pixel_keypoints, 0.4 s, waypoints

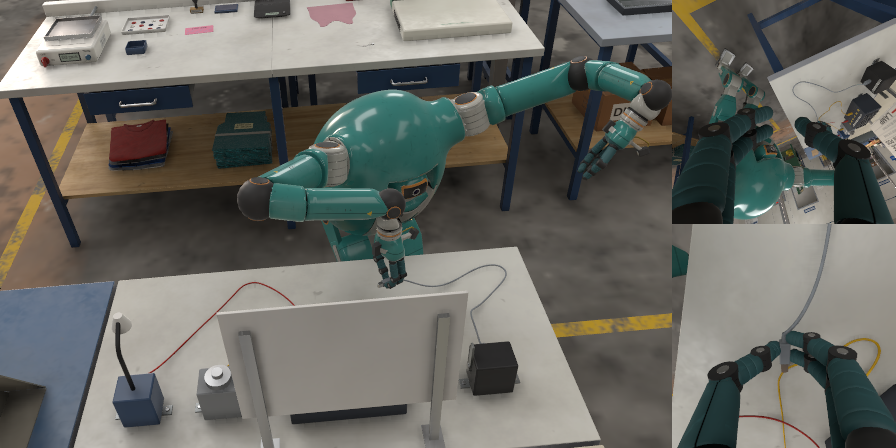R 132 137 1613, 4 78 63, 55 51 -67, 4, tips 0 -11 145, 12 10 146, -12 11 146. L 635 -131 1618, -53 75 40, -24 32 -91, 23, tips 0 21 146, 12 -20 147, -12 -20 147. Base. Camera 1207, -5 -77 -64

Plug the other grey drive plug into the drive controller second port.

R571504495565563485571566492t500527484i500477488m500477489 L765375502733434501729427497t500500500i500500500m500500500 B500500500
